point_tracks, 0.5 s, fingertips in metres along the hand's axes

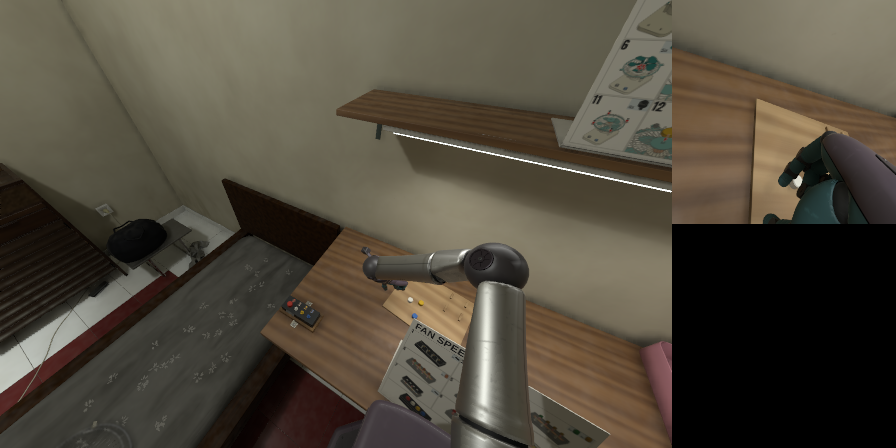R 221 250 905, 0 73 69, 92 -27 29, 17, tips 15 25 124, 15 70 126, 6 44 74, -10 40 66, -21 39 60. Base. Camera 897, 0 -73 -69
0: (395.3, 267.4, 0.823)
1: (385.8, 286.6, 0.900)
2: (393.6, 283.3, 0.911)
3 thumb: (0.015, 0.025, 0.124)
4 index: (0.015, 0.070, 0.126)
5 middle: (0.006, 0.044, 0.074)
6 ring: (-0.010, 0.040, 0.066)
7 little: (-0.021, 0.039, 0.060)
base: (0.000, 0.000, 0.000)

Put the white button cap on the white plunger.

0: (420.1, 276.4, 0.823)
1: (408.2, 294.1, 0.902)
2: (416.6, 292.2, 0.908)
4 index: (0.015, 0.069, 0.126)
